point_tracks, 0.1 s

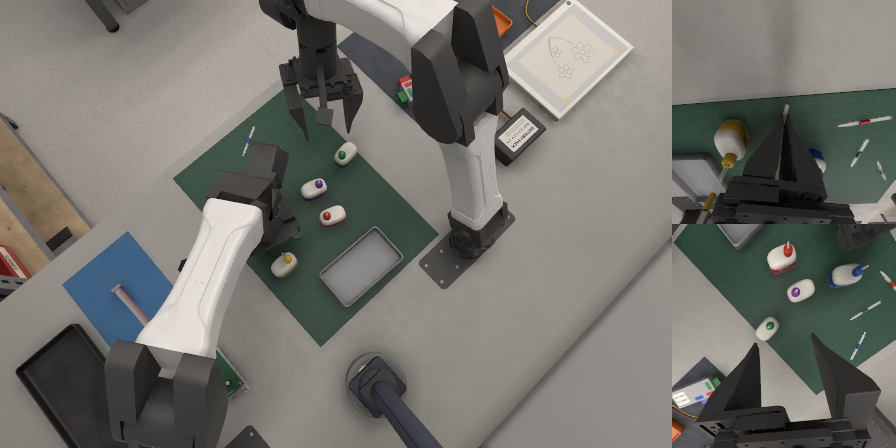R -15 -159 700, 2 53 85, -97 20 -10, 69. L -155 40 749, -1 23 97, -44 -87 20, 4. Camera 1556, 0 -22 -97
0: (323.2, 70.0, 0.598)
1: (351.7, 124.8, 0.704)
2: (300.9, 134.1, 0.695)
10: (234.7, 231.4, 0.632)
11: (247.0, 239.3, 0.751)
12: (252.3, 250.9, 0.747)

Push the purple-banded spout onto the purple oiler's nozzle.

10: (233.4, 229.3, 0.618)
11: (245.5, 236.8, 0.738)
12: (250.2, 246.7, 0.734)
